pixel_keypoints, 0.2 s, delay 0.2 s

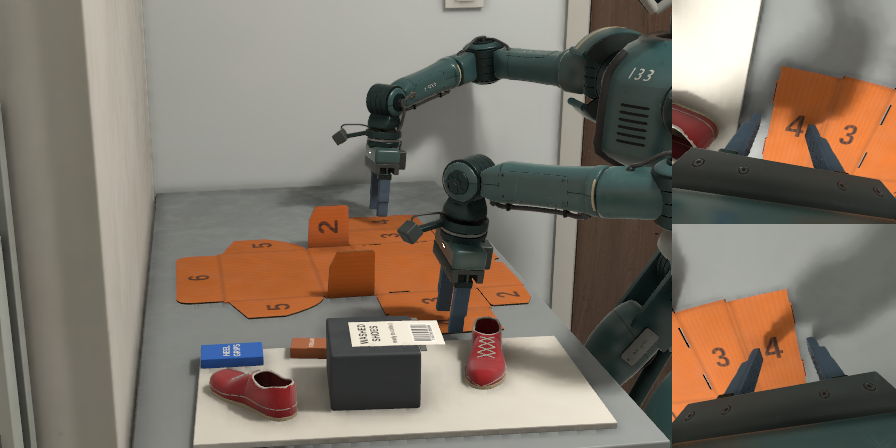R 84 -34 2041, -6 98 21, -15 -21 97, 62. L 166 130 1518, -10 93 35, -15 -36 92, 62. Base. Camera 600, -1 -96 -30

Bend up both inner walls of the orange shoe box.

R546396497546492497538480497 L620528510602622509616658510 B500500500
